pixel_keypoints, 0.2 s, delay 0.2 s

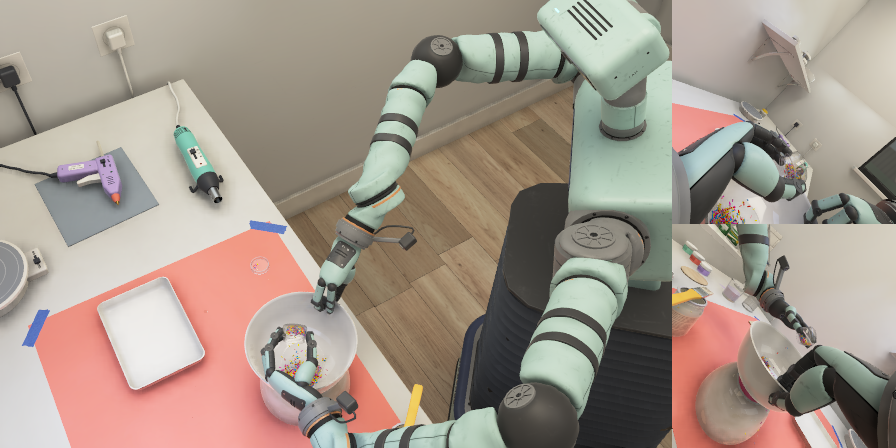R -11 135 1217, -18 78 60, -57 41 -71, 0, tips 12 31 104, 17 42 105, 4 44 105. L -64 172 1116, 11 -80 59, 99 6 -10, 30, tips 13 -17 105, 18 -61 105, 3 -59 106. Camera 1192, -1 -62 -79

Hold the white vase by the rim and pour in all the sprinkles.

R506538500t501510496i499491497m500499499 L430781514464667486442659488t501487498i499508498m500505499
